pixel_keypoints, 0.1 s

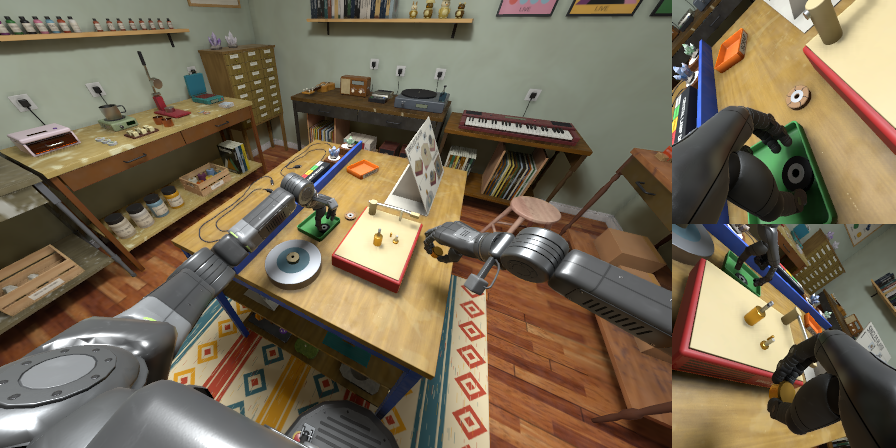R 261 76 583, 3 47 88, -58 -71 40, 18, tips 15 31 124, 23 60 124, 6 67 125, -10 43 56, -22 41 51. L -39 -8 799, 0 74 68, -51 58 -64, 51, tips 15 -14 124, 24 -79 125, 6 -80 125, -10 -40 66, -21 -39 59. Base. Camera 578, 0 -74 -68

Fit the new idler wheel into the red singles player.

R619512500602547505595537495t500511497i499499500m499491497r500500500l500500500 L486455505481506500493487508t500500500i500501500m500500500r500500499l500500500 B500500500
